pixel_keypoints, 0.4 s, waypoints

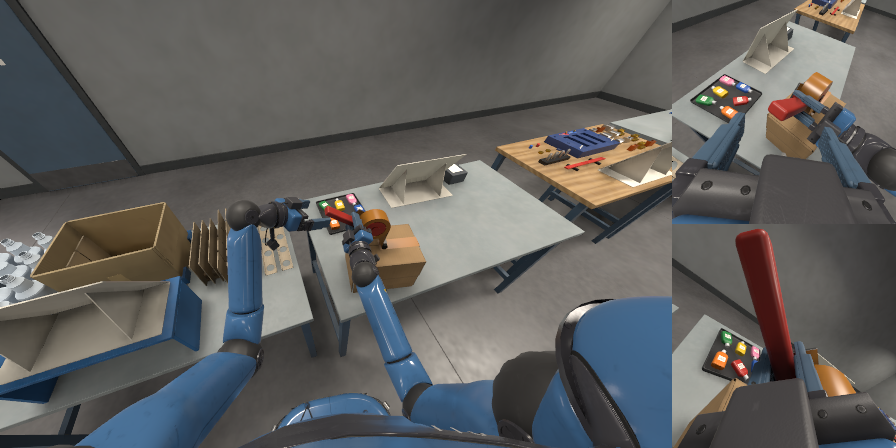R 58 -17 790, -11 -73 68, 58 -60 -55, 26. L -62 -33 678, 66 -7 75, 65 56 -52, 94. Base. Head -9 47. Camera 911, 0 -68 -73

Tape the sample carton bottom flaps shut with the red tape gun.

R497542514492503503494498520 L446485499 B500500500
